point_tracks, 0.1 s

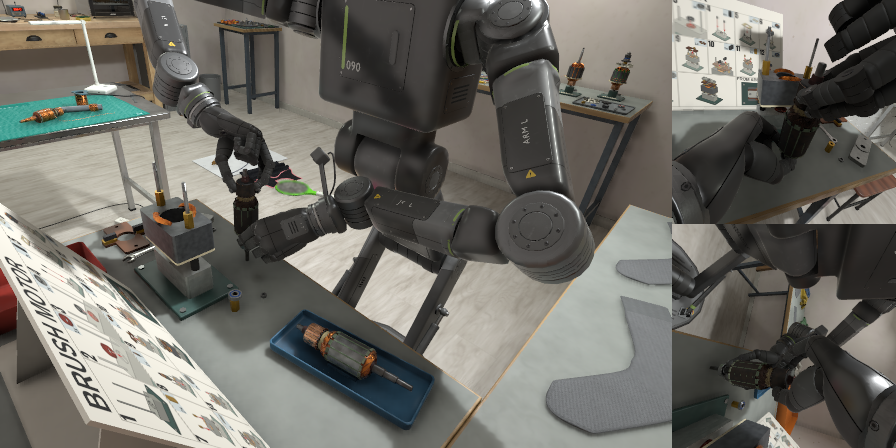R -160 -69 716, 12 97 -20, 97 -8 22, 25, tips 14 27 124, 24 67 125, 7 67 125, -10 43 56, -22 42 51. L -163 31 764, -65 29 70, 66 -24 71, 1, tips 19 -36 123, 16 -59 125, 6 -45 63, -10 -42 56, -21 -41 51. Base. Camera 1303, 6 -85 -52
0: (238.9, 120.9, 0.739)
1: (231.1, 184.6, 0.711)
2: (257.0, 183.1, 0.720)
3: (0.014, 0.027, 0.124)
4: (0.024, 0.067, 0.125)
5: (0.007, 0.067, 0.125)
6: (-0.010, 0.043, 0.056)
7: (-0.022, 0.042, 0.051)
10: (284.7, 220.7, 0.680)
11: (253.0, 237.8, 0.771)
12: (243.8, 240.9, 0.756)
13: (0.019, -0.036, 0.123)
14: (0.016, -0.059, 0.125)
15: (0.006, -0.045, 0.063)
16: (-0.010, -0.042, 0.056)
17: (-0.021, -0.041, 0.051)
base: (0.000, 0.000, 0.000)

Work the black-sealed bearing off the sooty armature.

0: (238.7, 120.4, 0.739)
1: (235.1, 183.9, 0.712)
2: (252.6, 182.9, 0.718)
3: (0.016, 0.054, 0.115)
4: (0.021, 0.052, 0.121)
5: (0.006, 0.053, 0.119)
6: (-0.011, 0.043, 0.055)
7: (-0.021, 0.042, 0.051)
10: (286.4, 226.3, 0.688)
11: (253.8, 244.5, 0.777)
12: (245.3, 247.2, 0.762)
13: (0.016, -0.044, 0.121)
14: (0.017, -0.049, 0.122)
16: (-0.010, -0.044, 0.056)
17: (-0.021, -0.042, 0.051)
